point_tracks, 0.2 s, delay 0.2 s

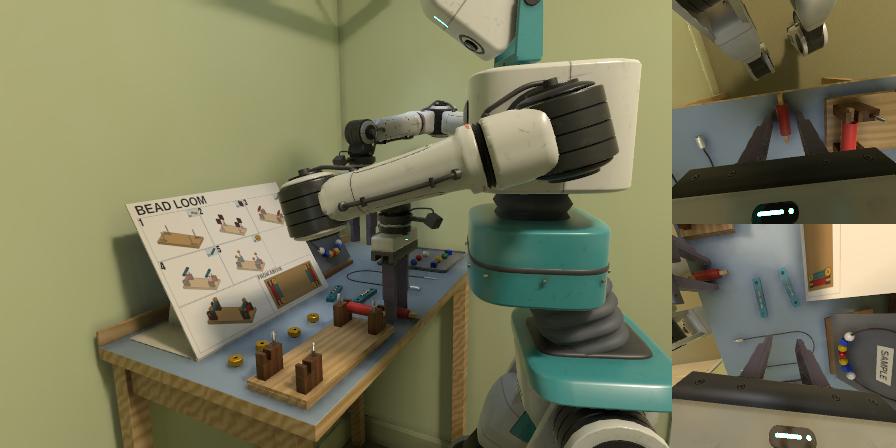R 68 35 1089, 3 98 18, -67 -11 74, 43. L 124 177 898, 4 98 18, -52 17 -84, 43. Base. Camera 358, -4 -98 -18
0: (361.0, 189.3, 1.067)
1: (371.4, 238.9, 1.066)
2: (353.3, 235.5, 1.112)
10: (394.6, 252.5, 0.876)
11: (388.8, 314.3, 0.872)
12: (401.1, 303.8, 0.925)
base: (0.000, 0.000, 0.000)

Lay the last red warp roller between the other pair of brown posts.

0: (360.9, 189.3, 1.067)
1: (371.3, 238.9, 1.065)
2: (353.2, 235.4, 1.112)
10: (394.6, 252.4, 0.876)
11: (393.2, 310.5, 0.890)
12: (397.1, 307.2, 0.907)
